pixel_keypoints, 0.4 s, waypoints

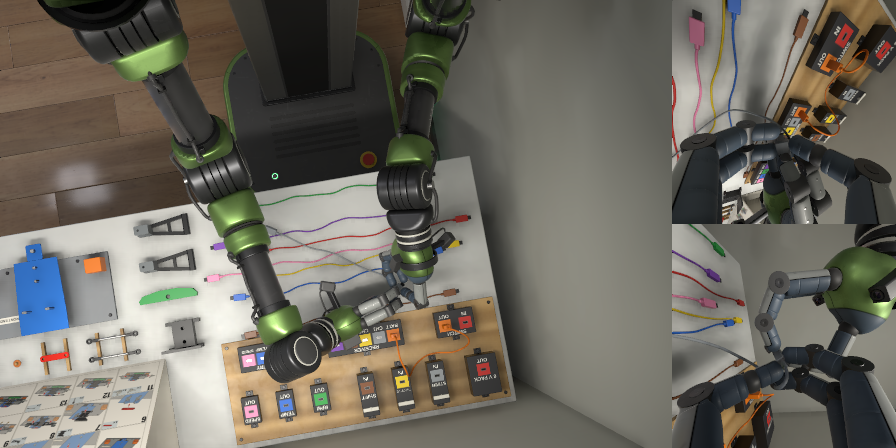R 116 126 1271, 89 -44 15, 14 -4 -99, 0, tips 0 -9 125, 12 7 132, -12 -7 125. L 118 119 1282, -11 56 82, 45 77 -46, 9, tips 0 13 130, 12 -13 130, -12 -13 131. Base. Camera 1401, 0 -8 -100

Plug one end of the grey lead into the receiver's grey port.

R504648500561602502564603498t500519485i500478483m500489492 L576544500566602502560588498t500490492i500507495m500508495 B500500500
